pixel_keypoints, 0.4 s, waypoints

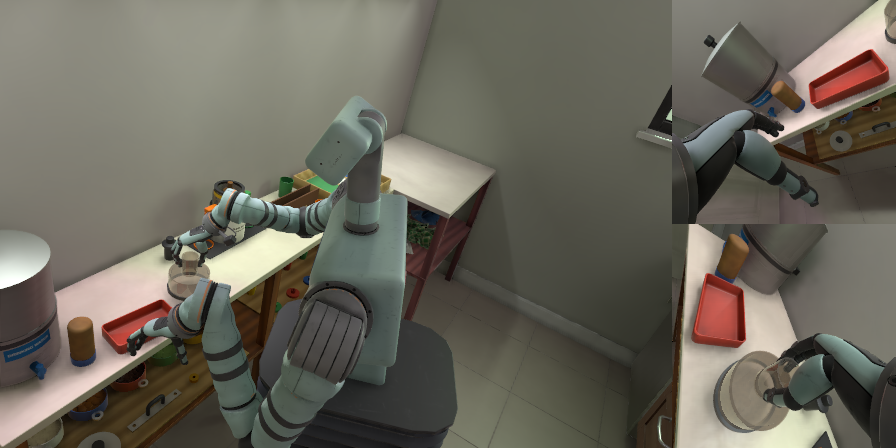R -379 101 1229, -19 84 50, -97 -10 -20, 35, tips 12 16 104, 19 62 105, 4 64 105. L -349 258 939, -19 84 50, 97 24 -3, 81, tips 13 10 103, 18 -89 104, 3 -89 105. Base. Camera 883, 19 -84 -50

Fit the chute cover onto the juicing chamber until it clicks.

R356490493362550492346548495t504536486i498476492m500485496 B500500500
